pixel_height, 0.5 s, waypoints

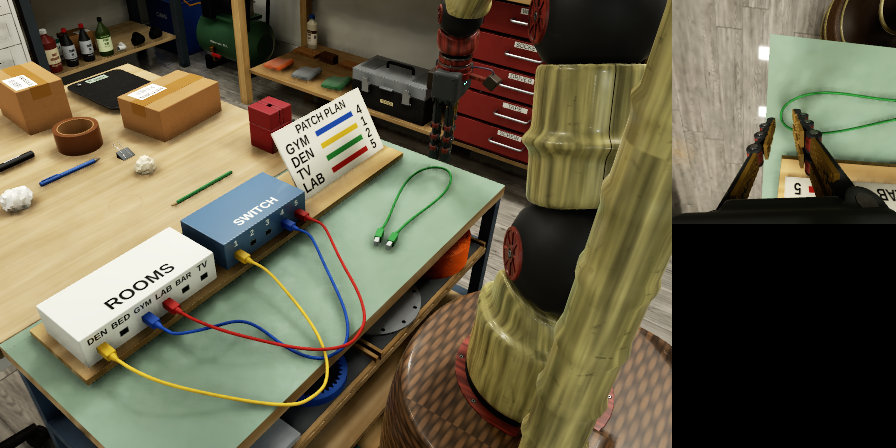R 231 612 1083, 0 100 0, -51 0 -86, 28. Base. Camera 670, 0 60 80, 100 0 0

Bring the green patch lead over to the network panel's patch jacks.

R440161021500500500506 B500500500
